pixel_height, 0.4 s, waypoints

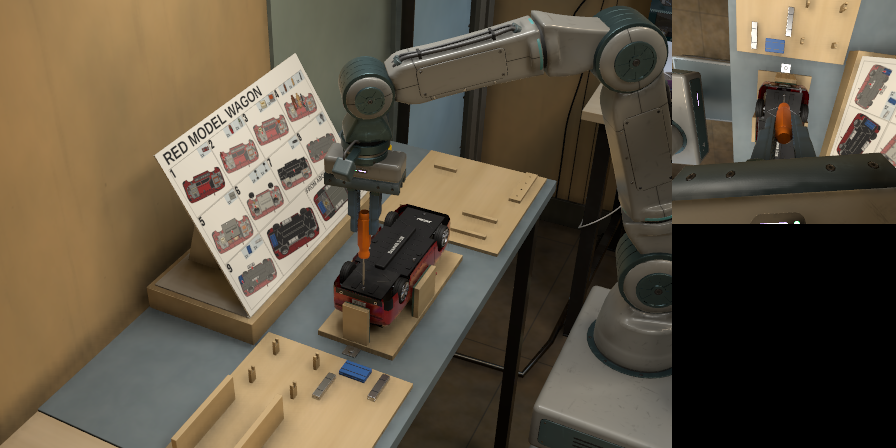R 31 758 1102, -1 100 0, -96 -1 28, 17. Camera 983, -1 57 82, 100 2 0

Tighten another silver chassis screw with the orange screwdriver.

R363223225501387500483
